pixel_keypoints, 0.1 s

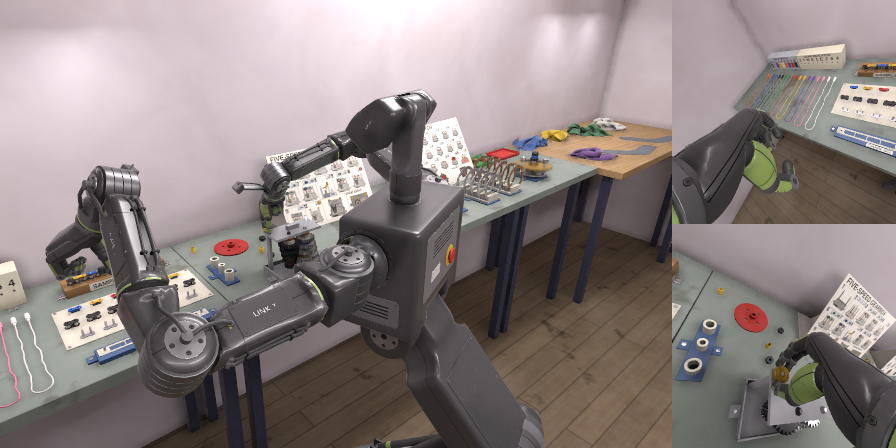R -208 10 1447, 0 91 42, -29 -40 87, 20, tips 15 29 124, 24 64 125, 6 65 125, -10 42 56, -22 42 51. L -454 96 871, 0 82 57, 100 0 0, 23, tips 17 -20 107, 16 -73 108, 6 -44 74, -10 -40 66, -22 -39 60. Base. Camera 769, -1 -91 -42

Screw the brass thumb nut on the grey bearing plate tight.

R429448500431505505434500496t502519494i498490497m500491497r499499501l500500500 L233496500268576500241576500t500500500i500500500m500500500l501500499 B500500500
